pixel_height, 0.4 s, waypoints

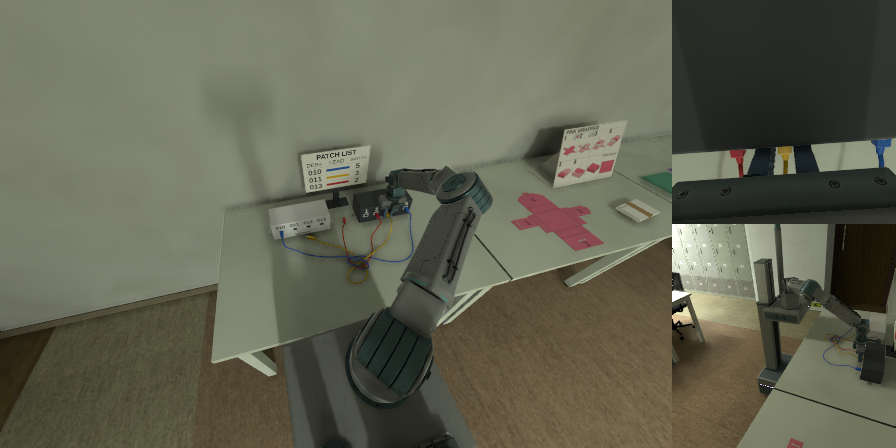R 240 766 723, -3 100 9, 97 1 25, 18. Base. Camera 812, 0 76 65, 100 0 0

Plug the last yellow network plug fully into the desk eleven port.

R386213050501500500520 B500500500
